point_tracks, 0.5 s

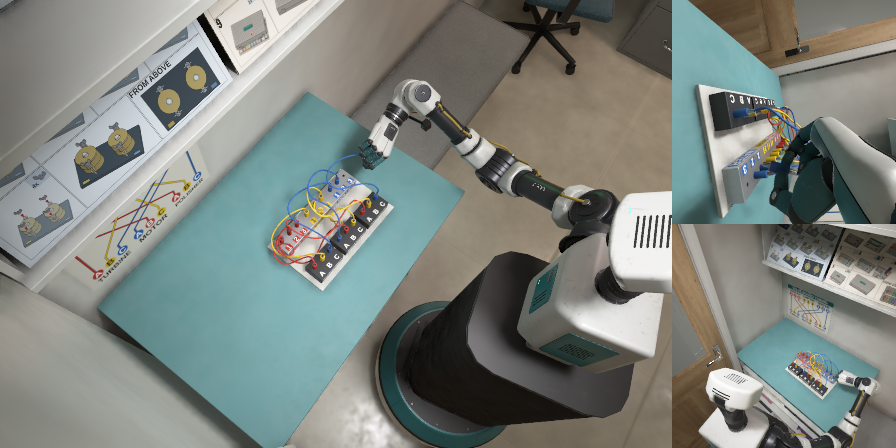R 72 -174 1354, -68 45 58, -3 77 -64, 2, tips 18 33 107, 19 56 108, 7 45 62, -10 43 56, -22 42 51. Base. Camera 1272, 5 -41 -91
0: (393.1, 137.1, 1.285)
1: (360.8, 158.0, 1.361)
2: (360.8, 163.5, 1.347)
3: (0.018, 0.033, 0.107)
4: (0.019, 0.056, 0.108)
5: (0.007, 0.045, 0.062)
6: (-0.010, 0.043, 0.056)
7: (-0.022, 0.042, 0.051)
base: (0.000, 0.000, 0.000)

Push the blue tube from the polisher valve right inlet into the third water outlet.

0: (379.7, 146.1, 1.313)
1: (341.1, 162.0, 1.361)
2: (342.5, 167.8, 1.352)
3: (0.018, 0.040, 0.103)
4: (0.020, 0.050, 0.105)
7: (-0.021, 0.042, 0.052)
